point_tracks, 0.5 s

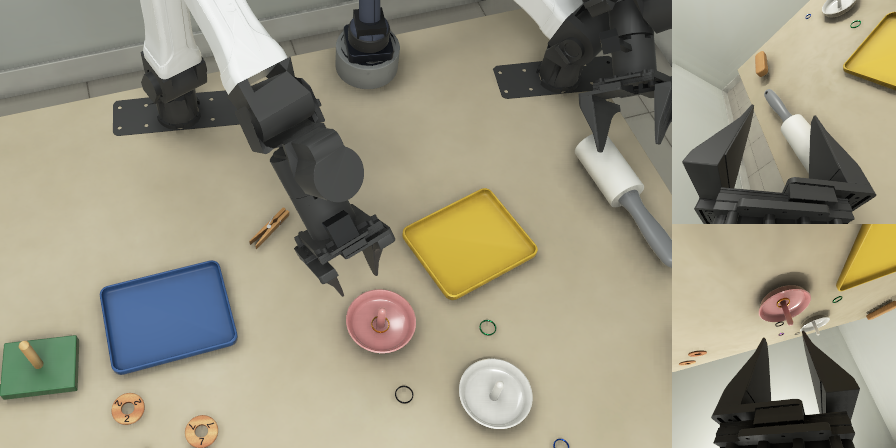R 24 66 995, 44 83 36, 85 -51 14, 46. L 390 -112 1077, 5 100 -6, -76 8 65, 75. Camera 961, 2 -53 -85
0: (310.6, 195.1, 0.952)
1: (331.4, 290.4, 0.990)
2: (376.7, 262.7, 0.999)
10: (620.5, 50.4, 1.084)
11: (592.7, 143.8, 1.108)
12: (663.3, 133.5, 1.046)

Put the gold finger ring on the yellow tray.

0: (327.6, 200.1, 0.953)
1: (345.9, 297.5, 0.986)
2: (385.6, 268.0, 1.011)
